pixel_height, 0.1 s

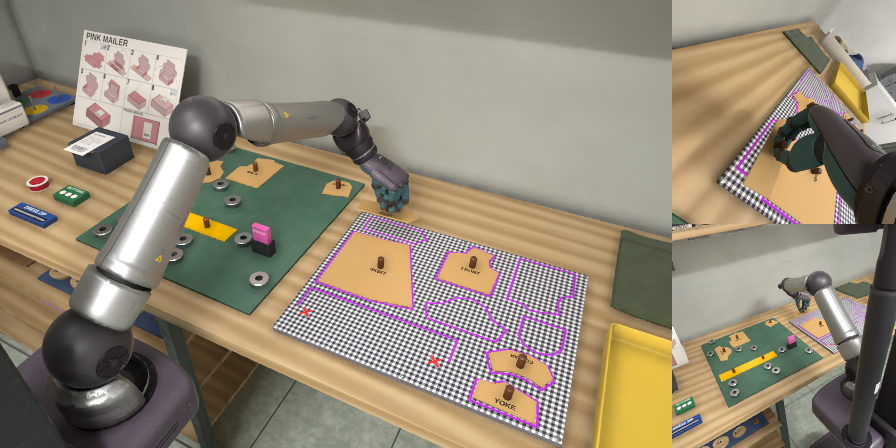R 112 666 921, -1 100 0, 95 0 -30, 5, tips 15 36 124, 24 56 125, 7 55 125, -10 43 56, -22 41 51. Base. Camera 746, -1 61 79, 100 1 0

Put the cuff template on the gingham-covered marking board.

R397213059500514500495t501513496i498492497m500494497r500500500l501499501 B500500500
